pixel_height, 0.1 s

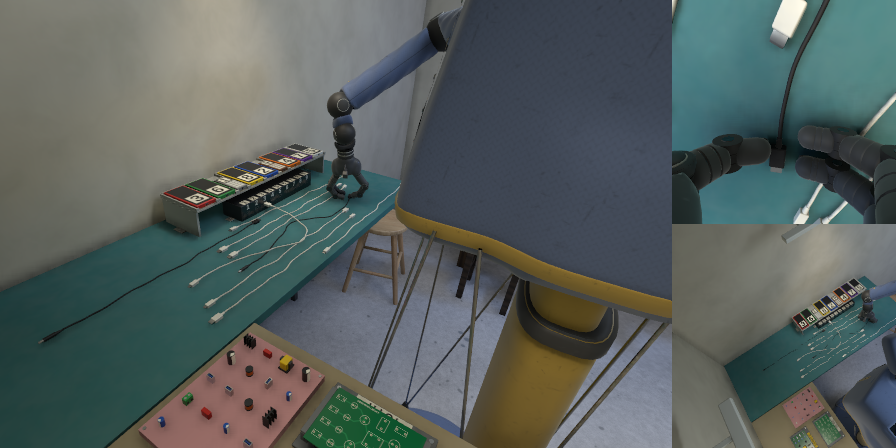R 81 620 1316, 12 98 13, -98 10 15, 23, tips 0 -23 159, 15 22 160, -15 22 160. Base. Camera 629, 3 49 87, 100 -5 0

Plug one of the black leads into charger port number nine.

R348196007499497501499t500499501i500500500m500500499 B500500500
